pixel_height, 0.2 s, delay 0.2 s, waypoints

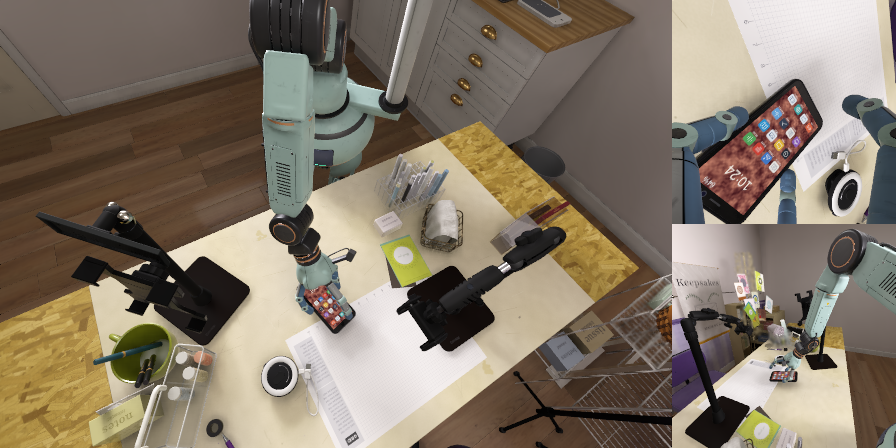R 37 767 220, 36 84 -41, -35 -28 -89, 98, tips 0 -47 146, 59 35 146, -45 32 147. Camera 827, 6 87 50, 100 -7 0

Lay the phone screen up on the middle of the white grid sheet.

R358321061500484500485t500510499i500500500m510489499
